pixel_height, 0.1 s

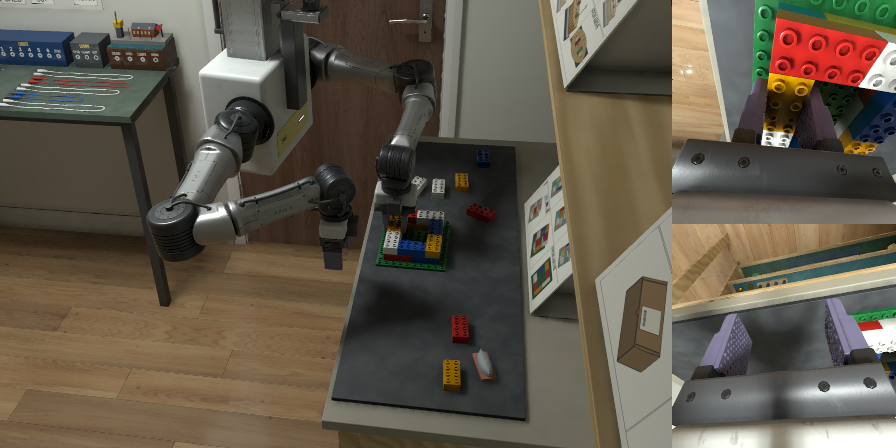R -31 1014 1321, 0 100 0, 18 0 98, 70. L 107 1066 1494, -1 100 1, 98 1 -18, 30. Base. Camera 1119, -2 58 82, 100 3 0

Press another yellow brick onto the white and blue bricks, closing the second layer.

R336251105 L394224051500500500515 B500500500
